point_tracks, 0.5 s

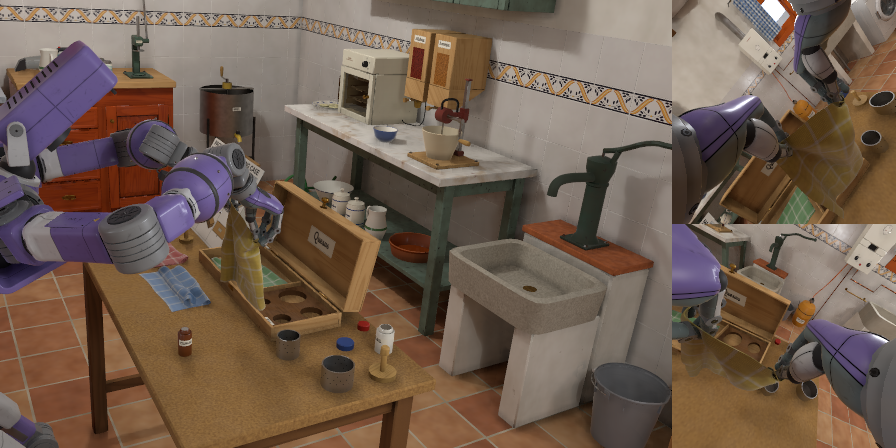R -170 26 1520, -16 86 49, 88 -10 47, 0, tips 15 44 124, 21 52 126, 4 49 125, -13 47 122. L -237 -41 1597, 23 78 58, -96 28 0, 0, tips 15 -40 125, 21 -49 125, 6 -47 125, -13 -47 122. Base. Camera 877, 8 -93 -35
0: (264.1, 186.8, 1.461)
1: (253.7, 235.2, 1.515)
2: (262.1, 234.3, 1.524)
3: (0.015, 0.044, 0.124)
4: (0.021, 0.052, 0.126)
5: (0.004, 0.049, 0.125)
6: (-0.013, 0.047, 0.122)
10: (215.9, 162.2, 1.528)
11: (228.7, 206.5, 1.597)
12: (237.0, 204.1, 1.597)
13: (0.015, -0.040, 0.125)
14: (0.021, -0.049, 0.125)
15: (0.006, -0.047, 0.125)
16: (-0.013, -0.047, 0.122)
base: (0.000, 0.000, 0.000)

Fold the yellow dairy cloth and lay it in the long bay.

0: (260.3, 196.2, 1.462)
1: (247.5, 240.4, 1.526)
2: (255.8, 239.4, 1.535)
3: (0.019, 0.075, 0.107)
4: (0.019, 0.031, 0.117)
5: (0.005, 0.040, 0.120)
10: (217.9, 156.6, 1.514)
11: (226.1, 196.9, 1.598)
12: (234.5, 196.0, 1.597)
13: (0.019, -0.074, 0.107)
14: (0.019, -0.029, 0.115)
15: (0.005, -0.037, 0.120)
